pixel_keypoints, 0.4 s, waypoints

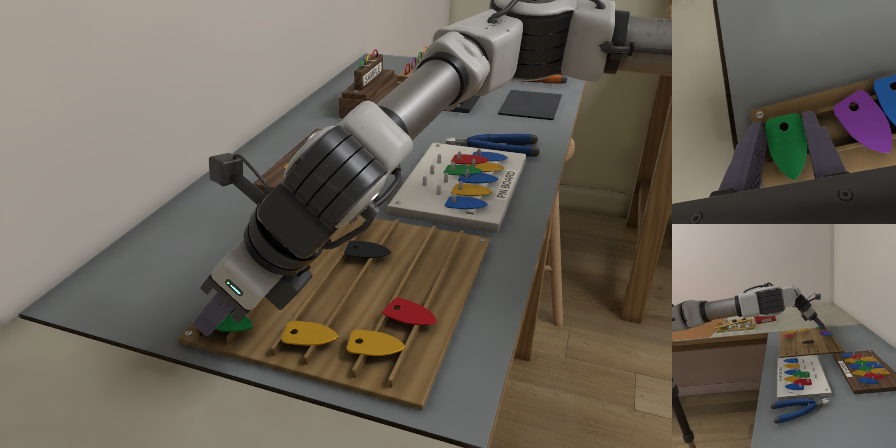R -119 87 653, -53 56 63, 42 -47 77, 34. Camera 1230, -4 -86 -50

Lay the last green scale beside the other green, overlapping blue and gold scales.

R439517495370635497397594493
